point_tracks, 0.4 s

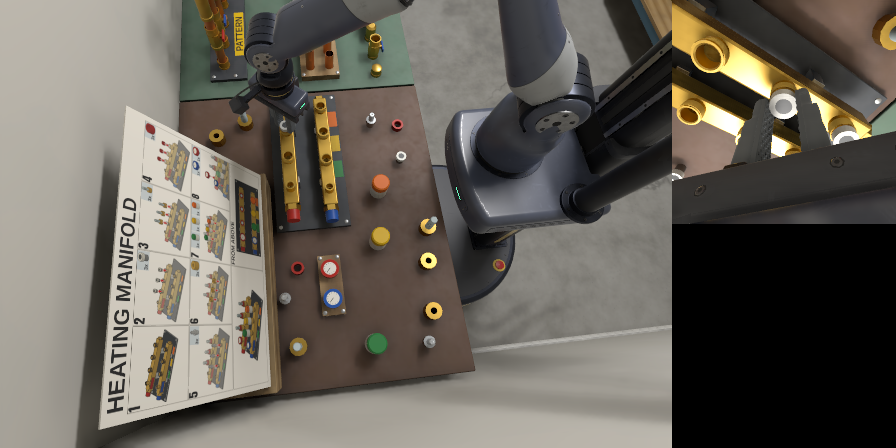R -111 -220 795, -1 31 95, -83 -53 16, 23. Base. Camera 801, 3 -31 -95
0: (276.5, 85.8, 0.681)
1: (292.1, 127.1, 0.792)
2: (276.3, 117.5, 0.798)
base: (0.000, 0.000, 0.000)

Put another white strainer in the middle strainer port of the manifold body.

0: (277.6, 86.9, 0.685)
1: (291.9, 127.9, 0.796)
2: (277.3, 119.0, 0.802)
